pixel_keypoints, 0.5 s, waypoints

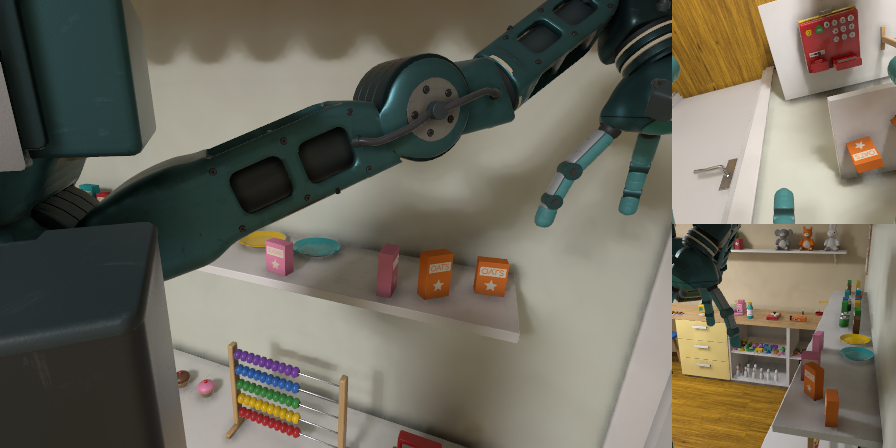R 316 -5 399, -2 95 31, -38 -29 88, 148, tips 0 -84 153, 73 42 153, -73 42 153. Camera 353, 2 -95 -31

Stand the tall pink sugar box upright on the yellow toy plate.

R793325582853510601713471531t500512500i489493500m511493500
